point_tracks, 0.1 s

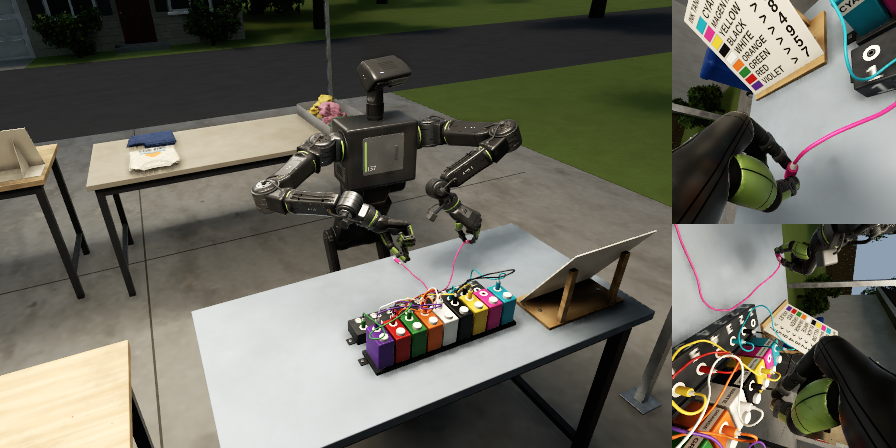R 202 94 1288, 43 89 -16, 82 -31 48, 0, tips 14 38 123, 19 49 125, 6 44 68, -10 41 61, -21 40 55. L 454 55 1547, 22 69 69, -83 -24 50, 2, tips 15 -35 124, 16 -58 125, 6 -45 64, -10 -43 57, -22 -42 52. Base. Camera 935, -4 -87 -49
0: (386.9, 218.7, 1.307)
1: (403.2, 257.1, 1.283)
2: (408.4, 254.7, 1.293)
3: (0.014, 0.038, 0.123)
4: (0.019, 0.049, 0.125)
5: (0.006, 0.044, 0.068)
6: (-0.010, 0.041, 0.061)
7: (-0.021, 0.040, 0.055)
10: (466.8, 214.3, 1.465)
11: (464.2, 238.1, 1.553)
12: (470.4, 239.7, 1.542)
13: (0.015, -0.035, 0.124)
14: (0.016, -0.058, 0.125)
15: (0.006, -0.045, 0.064)
16: (-0.010, -0.043, 0.057)
17: (-0.022, -0.042, 0.052)
base: (0.000, 0.000, 0.000)

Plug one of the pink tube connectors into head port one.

0: (387.0, 218.6, 1.307)
1: (403.3, 257.1, 1.283)
2: (408.5, 254.7, 1.293)
3: (0.015, 0.042, 0.123)
4: (0.019, 0.051, 0.125)
6: (-0.010, 0.041, 0.062)
7: (-0.021, 0.040, 0.056)
10: (471.7, 207.3, 1.459)
11: (467.0, 235.1, 1.536)
12: (472.8, 236.5, 1.526)
13: (0.016, -0.041, 0.123)
14: (0.017, -0.052, 0.123)
16: (-0.010, -0.043, 0.056)
17: (-0.021, -0.041, 0.051)
